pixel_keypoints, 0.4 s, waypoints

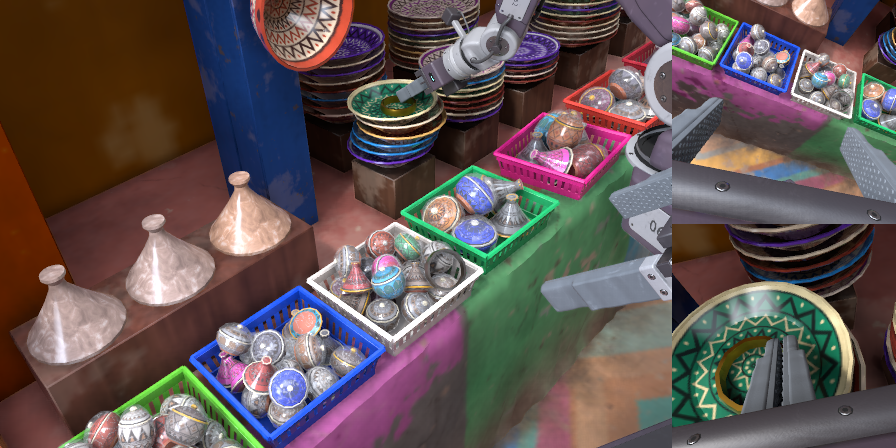R 140 -261 1266, -54 21 82, 68 -47 57, 3. L 212 17 510, -41 25 88, 65 -60 47, 110. Camera 790, -10 -80 -59

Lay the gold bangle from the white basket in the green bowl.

R609269501562312495576300505 L883468501
